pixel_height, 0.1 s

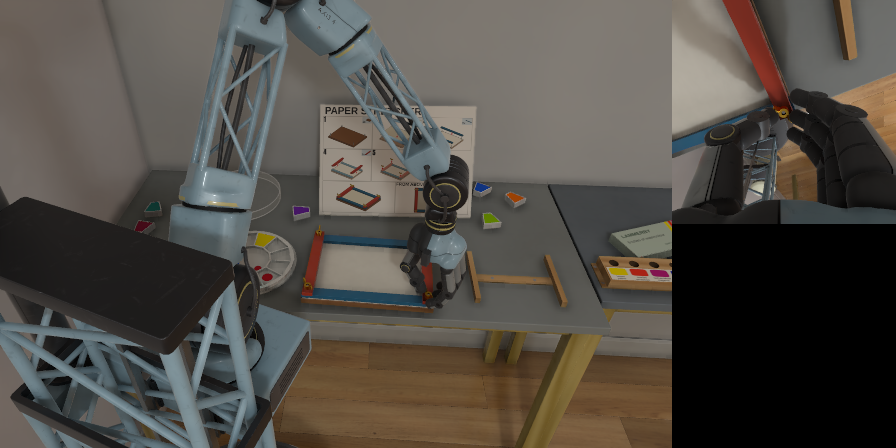R 200 797 780, 0 100 1, 86 1 -52, 14, tips 0 -19 176, 30 16 178, 0 18 179, -30 16 178. Base. Camera 864, 0 62 78, 100 0 0

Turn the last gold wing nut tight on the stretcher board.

R428287066500532500486t500503499i500501500m500493497r500500500 B500500500
